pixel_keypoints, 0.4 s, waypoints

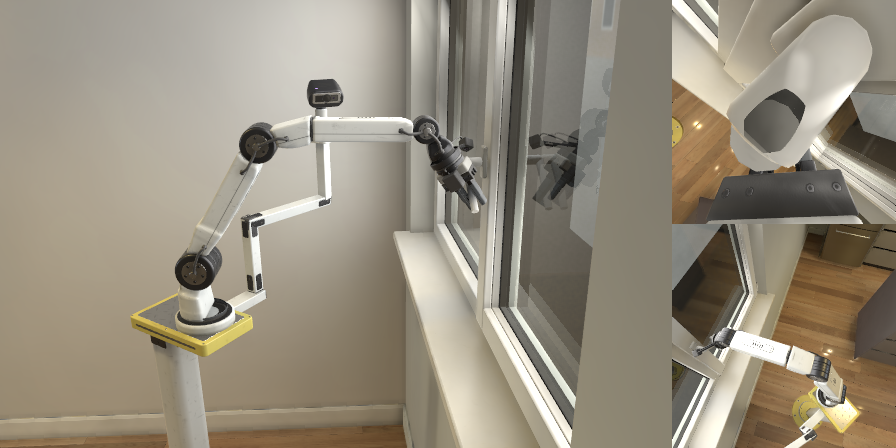R 297 -48 1241, 60 77 20, 69 -38 -61, 17. Camera 1665, -4 -95 -32

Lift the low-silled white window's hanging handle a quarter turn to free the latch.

R604375504639444459646434472
